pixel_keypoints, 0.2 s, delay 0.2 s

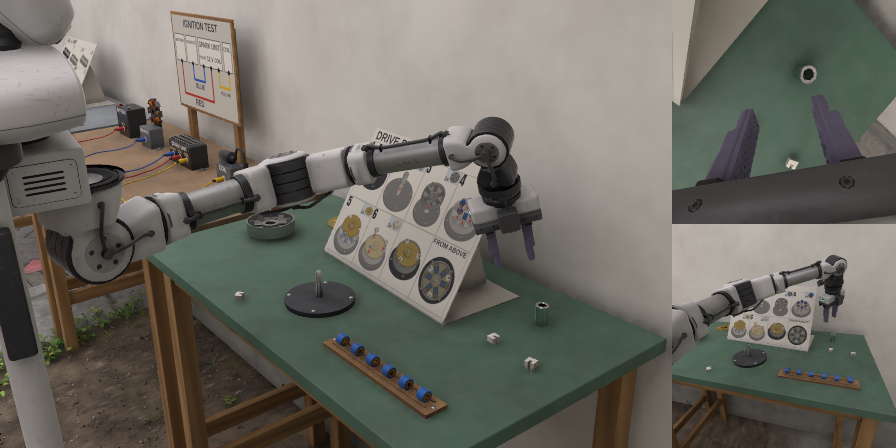R 308 55 1288, 28 83 49, 96 -25 -13, 46. Base. Camera 676, -4 -93 -37

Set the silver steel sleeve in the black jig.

R679477503669557516707555505 B500500500
